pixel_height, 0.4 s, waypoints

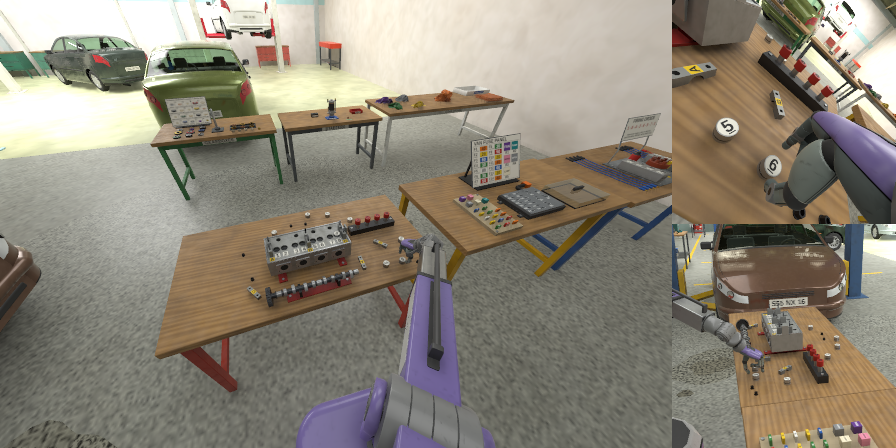R 335 857 722, 0 100 1, -33 -1 95, 27, tips 15 16 122, 15 81 123, 6 37 86, -8 31 78, -18 32 70. Base. Camera 905, 0 67 75, 100 0 0

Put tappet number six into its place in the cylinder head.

R402258030500500500485t500509500i500488500m500500499r500500499l500500501
